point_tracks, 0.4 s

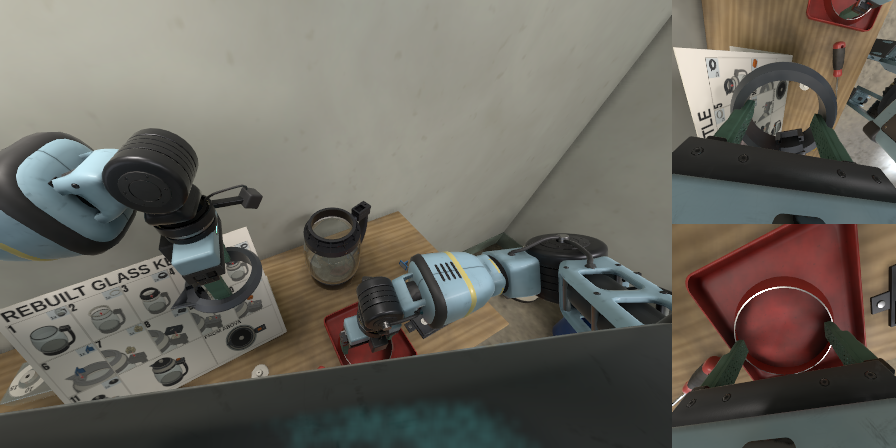R 75 284 562, 0 69 72, 96 -20 20, 103. L -192 89 399, 1 70 71, 38 66 -65, 75. Base. Camera 638, 0 -70 -72
0: (372.0, 320.9, 0.476)
1: (341.9, 348.0, 0.550)
2: (389.1, 332.7, 0.575)
10: (192.3, 226.6, 0.314)
11: (225.3, 299.1, 0.368)
12: (221.8, 254.4, 0.430)
base: (0.000, 0.000, 0.000)

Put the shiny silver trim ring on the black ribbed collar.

0: (372.7, 317.9, 0.465)
1: (341.4, 346.2, 0.539)
2: (390.7, 330.2, 0.564)
10: (192.2, 226.6, 0.314)
11: (226.0, 308.9, 0.356)
12: (221.2, 247.6, 0.441)
base: (0.000, 0.000, 0.001)
